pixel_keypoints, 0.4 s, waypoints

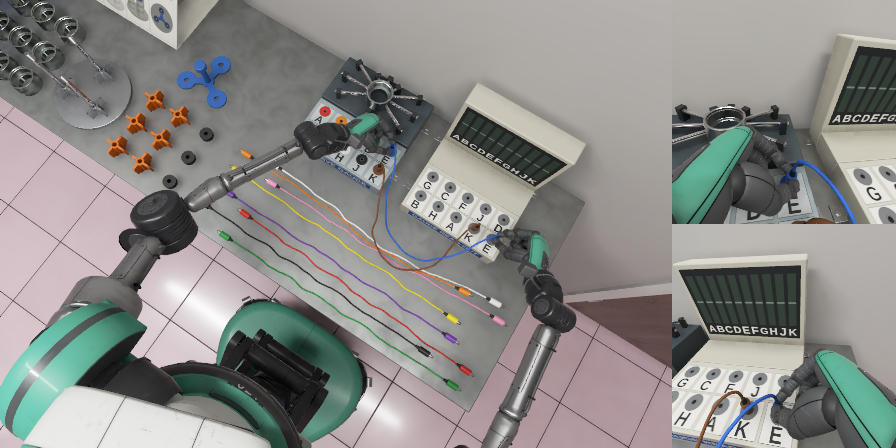R 366 32 984, -47 -24 85, 66 -73 16, 0, tips 16 37 124, 16 54 125, 7 44 70, -10 40 62, -21 39 56. L 124 -183 1049, 63 42 66, -42 89 -16, 0, tips 19 -37 124, 19 -59 126, 7 -45 62, -10 -43 56, -22 -41 51. Base. Camera 1877, 0 -22 -98

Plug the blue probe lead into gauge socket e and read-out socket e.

R708544503659525503664515503t500511497i501492497m500500496r500501496l501501498 L521341500550388500553381499t502487495i499513495m500500500r500500500l501500501 B500500500
